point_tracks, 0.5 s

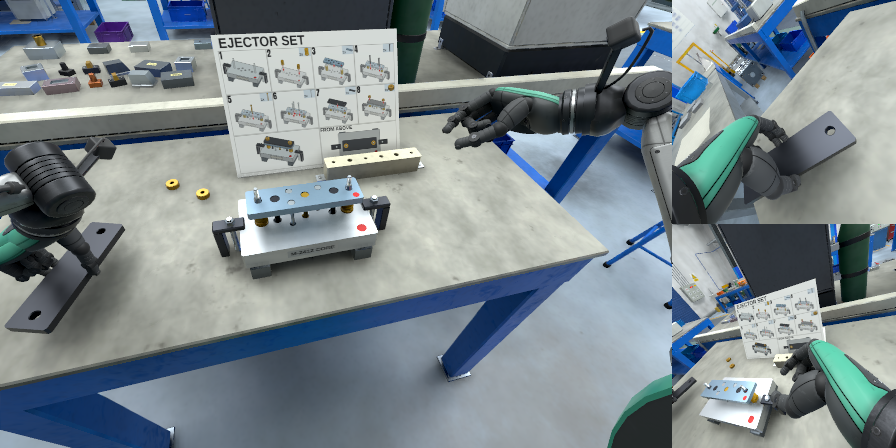R 193 -143 491, -84 46 27, -18 -72 67, 16, tips 15 25 124, 15 68 125, 6 44 74, -10 40 66, -22 39 60. L -418 68 484, -4 69 73, 100 7 0, 52, tips 15 -14 124, 23 -81 126, 7 -81 125, -11 -42 56, -22 -42 51. Base. Head -15 39. Camera 478, 4 -68 -73
0: (532.4, 89.6, 0.459)
1: (460.9, 139.2, 0.479)
2: (451.0, 127.4, 0.503)
3: (0.015, 0.025, 0.124)
4: (0.015, 0.068, 0.125)
5: (0.006, 0.044, 0.074)
6: (-0.010, 0.040, 0.066)
7: (-0.022, 0.039, 0.060)
10: (15.2, 212.0, 0.397)
11: (92.1, 268.0, 0.484)
12: (46.7, 264.9, 0.485)
13: (0.015, -0.014, 0.124)
14: (0.023, -0.081, 0.126)
15: (0.007, -0.081, 0.125)
16: (-0.011, -0.042, 0.056)
17: (-0.022, -0.042, 0.051)
base: (0.000, 0.000, 0.000)
head: (-0.261, 0.682)

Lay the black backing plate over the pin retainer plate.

0: (533.3, 89.8, 0.458)
1: (461.6, 139.4, 0.479)
2: (451.7, 127.6, 0.502)
3: (0.015, 0.026, 0.124)
4: (0.015, 0.069, 0.125)
6: (-0.010, 0.040, 0.065)
7: (-0.021, 0.039, 0.059)
10: (14.9, 156.6, 0.352)
11: (92.6, 231.3, 0.436)
12: (58.1, 223.2, 0.443)
13: (0.018, -0.052, 0.114)
14: (0.022, -0.061, 0.122)
15: (0.006, -0.062, 0.120)
16: (-0.010, -0.042, 0.056)
17: (-0.022, -0.041, 0.051)
head: (-0.261, 0.680)
